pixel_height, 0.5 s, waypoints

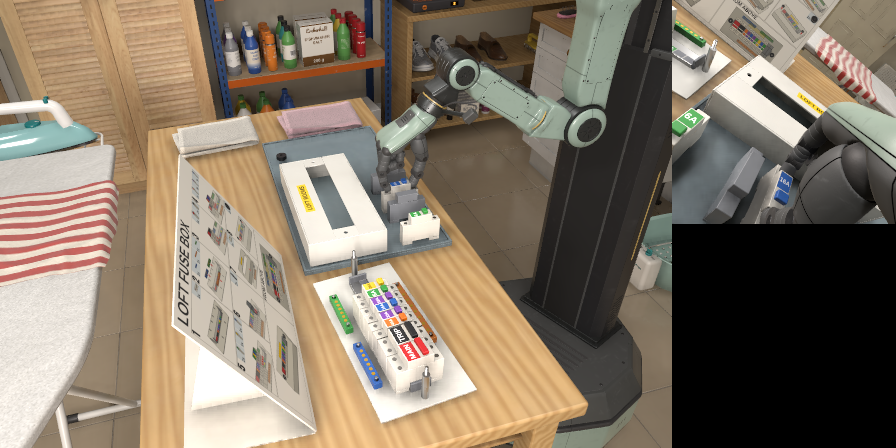R 105 658 1051, 0 100 0, -97 0 -24, 21, tips 20 28 148, 20 85 150, 8 53 80, -13 49 72. Base. Camera 735, -3 59 81, 100 5 0

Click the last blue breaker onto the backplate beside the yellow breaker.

R400156142500500500485t502527492i505472492m500501496r500502496 B500500500
